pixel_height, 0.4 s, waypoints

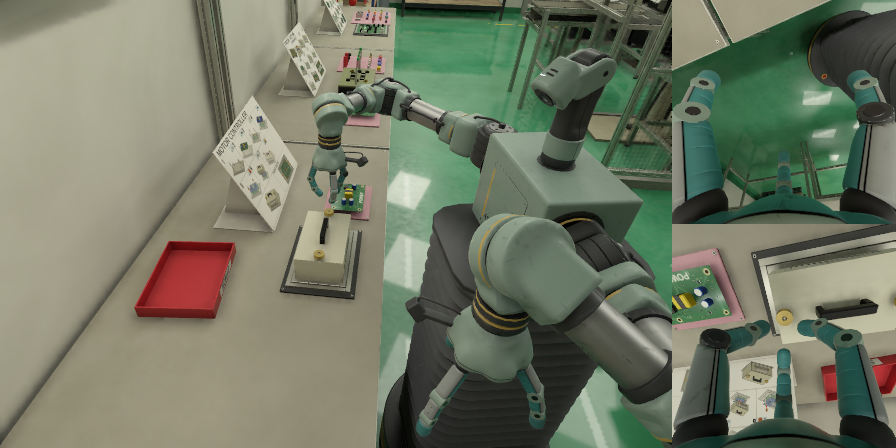R -9 657 996, 0 100 0, -72 0 -69, 37, tips 0 -27 146, 23 13 147, -23 13 147. L 183 512 311, 0 100 0, -7 0 100, 142, tips 0 82 147, 71 -41 147, -71 -41 147. Base. Camera 823, 1 61 79, 100 -1 0

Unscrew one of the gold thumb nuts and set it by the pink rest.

R328210108500499500501t500500501i500500500m500500500 L470391311500500500500 B500500500
